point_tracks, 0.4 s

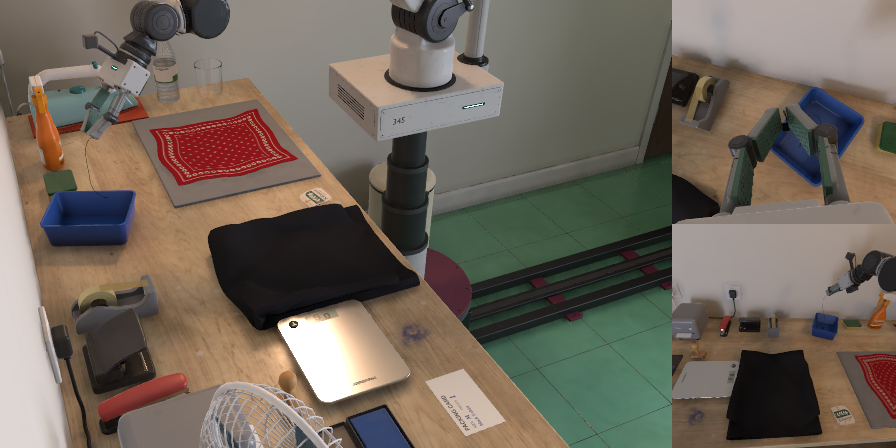R -475 -180 1484, -48 88 -4, -75 -38 55, 7. Camera 1825, 1 -83 -56
0: (121.0, 76.6, 1.489)
1: (94.6, 132.5, 1.476)
2: (86.6, 128.0, 1.491)

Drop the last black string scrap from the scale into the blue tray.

0: (108.0, 71.4, 1.510)
1: (80.2, 125.7, 1.499)
2: (73.4, 121.5, 1.514)
